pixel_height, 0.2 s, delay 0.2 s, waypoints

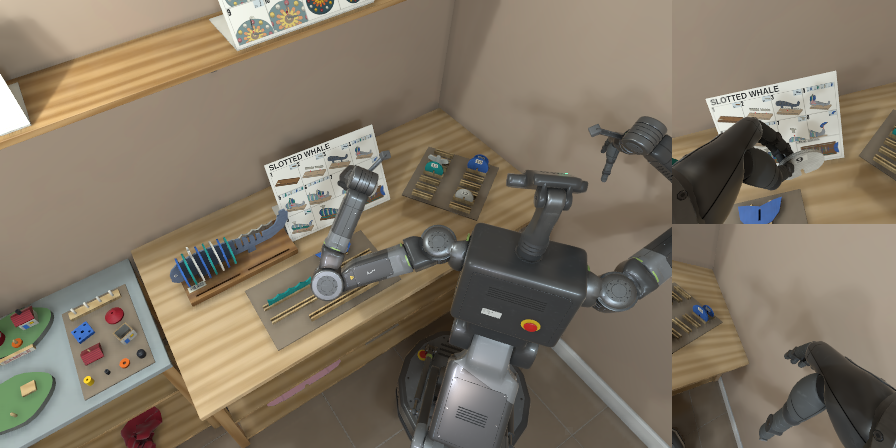R 724 962 945, 0 100 0, 37 0 93, 96, tips 15 -12 123, 21 106 124, 4 106 125, -13 107 122, -28 104 102. L 35 1100 1017, 31 91 27, 65 1 -76, 1, tips 15 -37 124, 24 -53 125, 6 -54 125, -10 -42 56, -22 -41 51. Base. Camera 1360, -4 79 62, 100 4 0

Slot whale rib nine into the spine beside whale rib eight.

R604163398500500501500t500500500 L324194262500453501499t501488495i498507497m499507497r501501501l500500500 B500500500
